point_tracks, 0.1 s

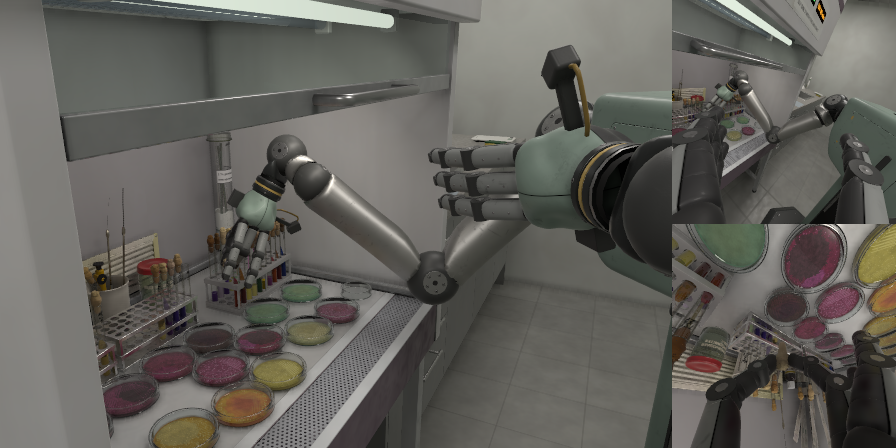R -206 72 1021, -49 87 6, 40 28 -87, 8, tips 0 -15 144, 23 82 144, 0 11 146, -23 82 144. L 175 -61 503, -8 -23 97, 96 -27 1, 126, tips 0 76 145, 23 -74 147, 0 -74 147, -23 -74 147. Camera 1357, 0 -95 -30
0: (257.5, 206.0, 1.014)
1: (226.1, 258.0, 1.033)
2: (229.3, 263.0, 1.009)
3: (0.000, -0.015, 0.144)
4: (0.023, 0.082, 0.144)
5: (0.000, 0.011, 0.146)
6: (-0.023, 0.082, 0.144)
10: (588.0, 178.1, 0.387)
11: (593.3, 138.5, 0.504)
12: (445.5, 179.2, 0.502)
13: (0.000, 0.076, 0.145)
14: (0.023, -0.074, 0.147)
15: (0.000, -0.074, 0.147)
16: (-0.023, -0.074, 0.147)

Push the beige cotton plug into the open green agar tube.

0: (237.0, 193.4, 1.031)
1: (206.7, 246.0, 1.043)
2: (209.4, 249.2, 1.026)
3: (0.000, -0.002, 0.138)
5: (0.000, -0.011, 0.135)
10: (587.6, 178.1, 0.387)
11: (593.2, 138.7, 0.504)
12: (445.3, 179.3, 0.502)
